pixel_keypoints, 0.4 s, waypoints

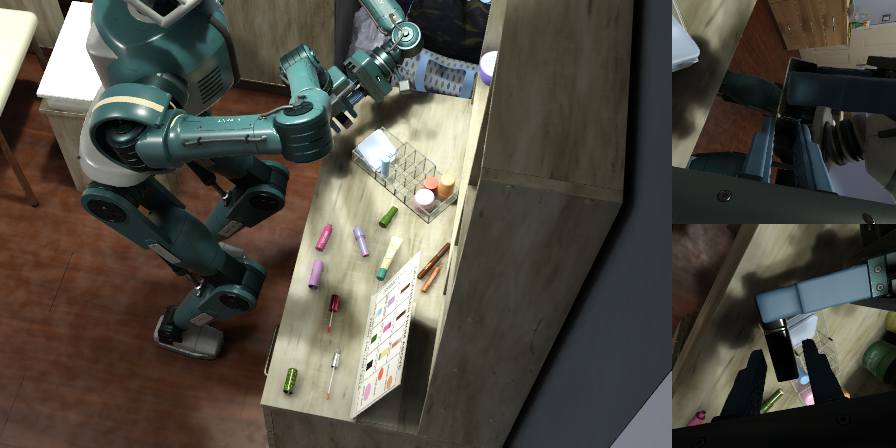R 15 -216 1989, 40 40 82, 74 -67 -4, 35. L -1 -244 2024, -73 68 2, -48 -49 -73, 18. Base. Camera 1722, 1 -52 -86

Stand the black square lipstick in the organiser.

R498324487497357497517331497 L540267500496322503501329496 B500500500
